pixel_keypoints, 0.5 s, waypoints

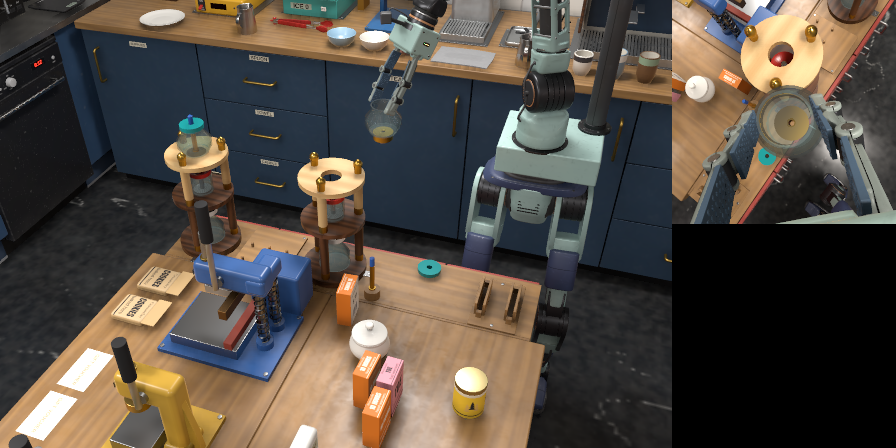R 110 -282 1584, -41 84 35, -46 -52 72, 56. Base. Camera 1172, -3 -80 -60

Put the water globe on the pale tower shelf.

R539253482523335484509317482
